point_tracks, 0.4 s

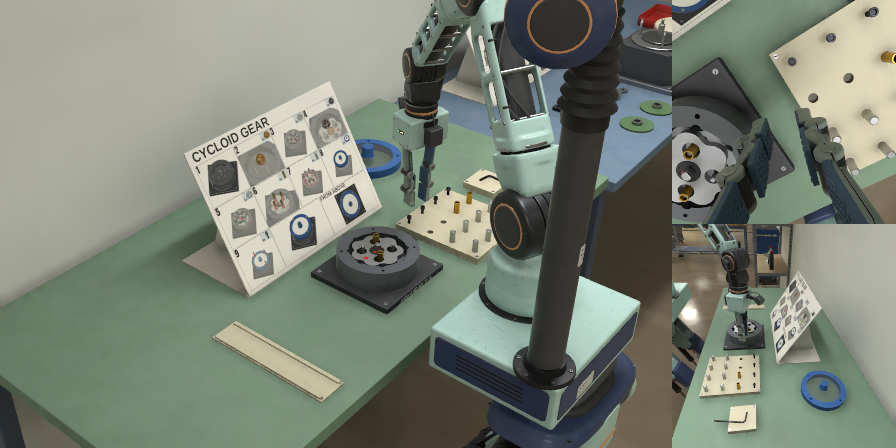R 164 -63 1846, 0 84 55, 82 -31 48, 25. Base. Camera 1064, 0 -84 -55
0: (418.5, 139.2, 1.780)
1: (407.0, 195.1, 1.835)
2: (424.3, 188.5, 1.857)
base: (0.000, 0.000, 0.000)

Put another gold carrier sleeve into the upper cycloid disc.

0: (455.8, 125.5, 1.851)
1: (445.6, 180.7, 1.902)
2: (457.9, 172.5, 1.931)
